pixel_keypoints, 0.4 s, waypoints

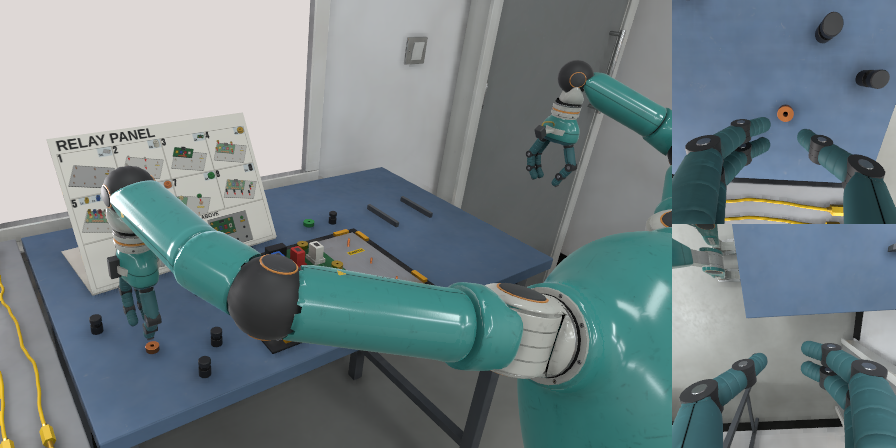R 504 -114 1282, -9 89 45, -57 -42 71, 34, tips 0 -26 146, 12 25 146, -12 25 147. L -310 160 869, -8 88 46, 58 42 -70, 27, tips 0 22 145, 12 -21 146, -12 -21 146. Base. Camera 623, 8 -89 -46

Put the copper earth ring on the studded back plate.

R722355500717432502700423498t500501499i500500500m500499499 L311589526323691524312664527t500500501i500500500m500500500 B500500500
